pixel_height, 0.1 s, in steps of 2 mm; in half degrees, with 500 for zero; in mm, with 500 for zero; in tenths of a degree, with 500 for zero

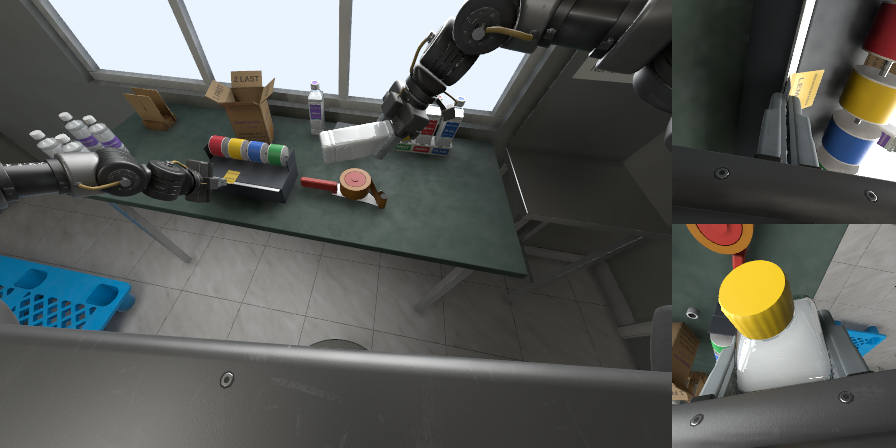R 98 345 462, -45 89 4, 19 14 -97, 53. L -363 530 520, 16 71 68, 16 -70 70, 0. Base. Camera 1425, 0 83 56, 100 0 0

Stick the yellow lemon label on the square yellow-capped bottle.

R376143540500501502490 L222181445500500500500 B500500500
